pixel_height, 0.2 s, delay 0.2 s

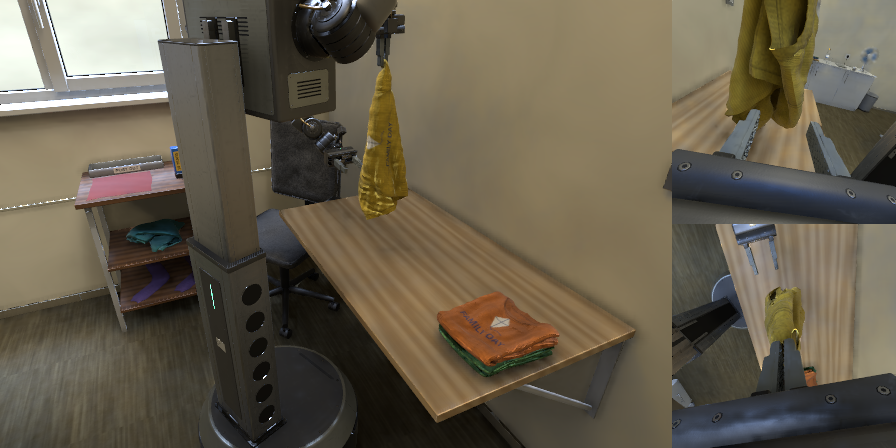R 132 140 1297, 0 100 0, 89 0 45, 4. L 54 488 1379, 45 14 -88, -89 0 -45, 56. Base. Camera 723, -1 45 89, 100 1 0

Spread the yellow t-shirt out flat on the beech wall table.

R382061583500500500502 L353169232 B500500500
